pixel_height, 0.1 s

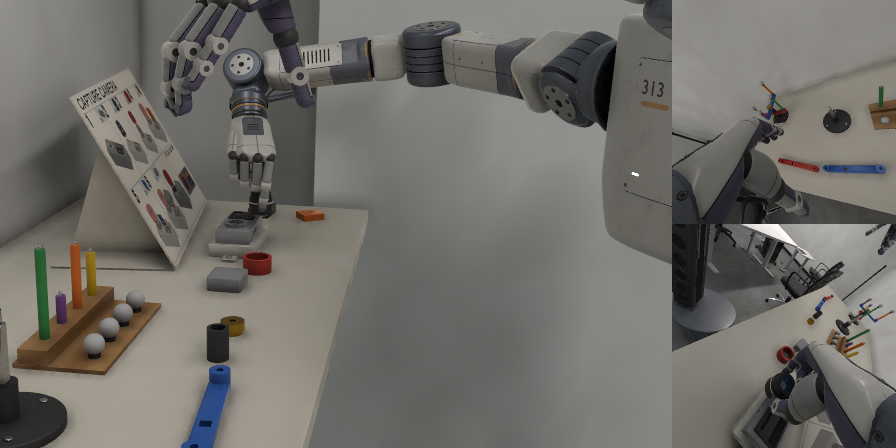R -112 361 1419, 0 100 0, 19 0 -98, 20, tips 15 22 124, 15 70 125, 6 44 63, -10 41 57, -21 40 52. L -77 101 757, 0 100 0, 90 0 44, 96, tips 15 12 123, 21 -106 124, 4 -106 125, -13 -107 122, -28 -104 102. Camera 447, 1 27 96, 100 -4 0

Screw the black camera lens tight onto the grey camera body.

R243197091500481500485t502521494i504479493m500501499r499501499l500500500 L242095346500500500500
